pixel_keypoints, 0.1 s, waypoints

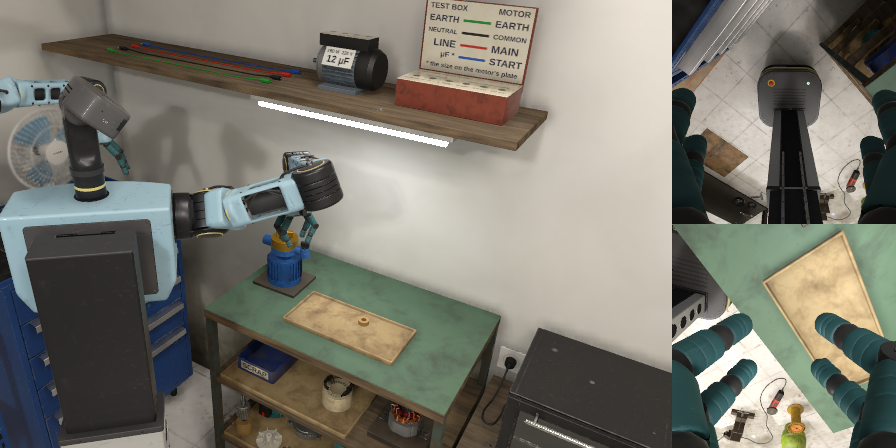R -113 39 1589, -5 89 45, 88 -18 44, 40, tips 19 -28 131, 19 28 131, -19 28 131, -19 -28 131. L -659 -154 1587, -4 89 46, 97 -7 23, 112, tips 19 66 131, 19 -66 131, -19 -66 131, -19 66 131. Base. Camera 1038, 4 -89 -46

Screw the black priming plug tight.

done
